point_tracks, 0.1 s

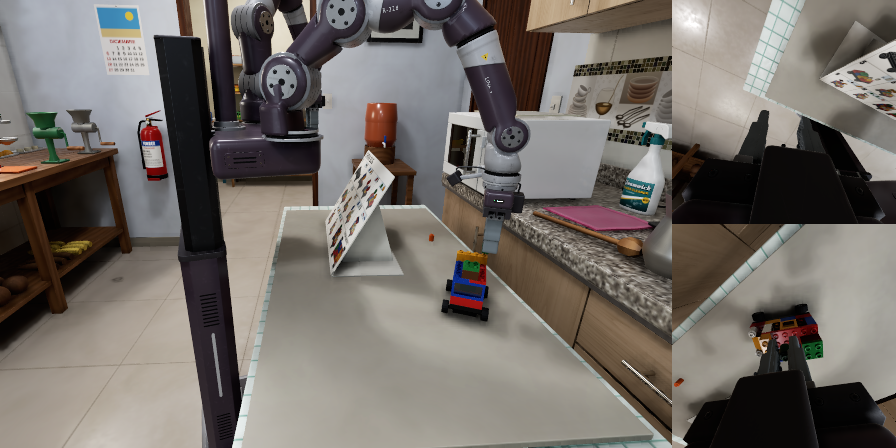R 321 44 746, 0 94 34, -37 32 -88, 15. L -88 -353 1321, -1 94 34, 33 33 -89, 40. Base. Camera 1262, 1 -94 -34
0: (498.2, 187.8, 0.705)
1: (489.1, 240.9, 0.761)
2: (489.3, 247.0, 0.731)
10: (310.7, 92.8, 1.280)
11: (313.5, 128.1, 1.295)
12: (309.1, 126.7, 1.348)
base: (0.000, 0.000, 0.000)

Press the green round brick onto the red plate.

0: (496.8, 194.6, 0.710)
1: (487.9, 247.5, 0.763)
2: (488.0, 252.6, 0.738)
